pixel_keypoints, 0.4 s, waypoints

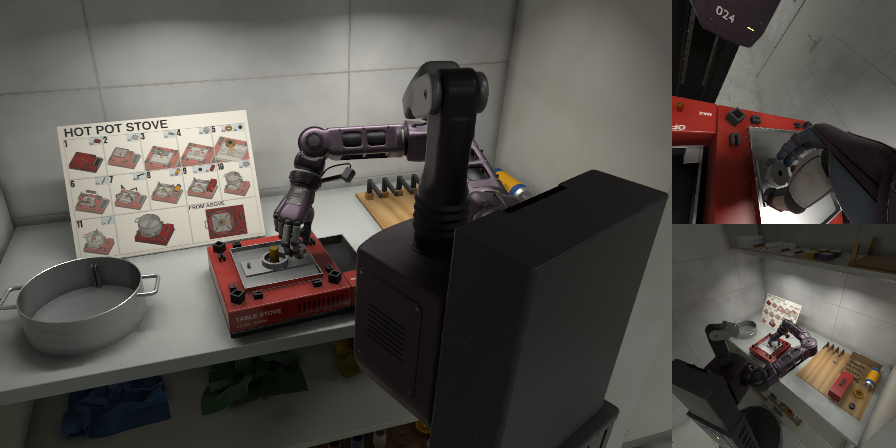R -71 44 1089, 0 88 47, -41 43 -80, 34, tips 13 16 104, 19 63 105, 5 62 106, -8 34 56, -18 33 50. Base. Camera 643, 1 -88 -47

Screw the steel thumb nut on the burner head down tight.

R462450499464521503462544495t500500500m500500500r500500500l500500500 B500500500
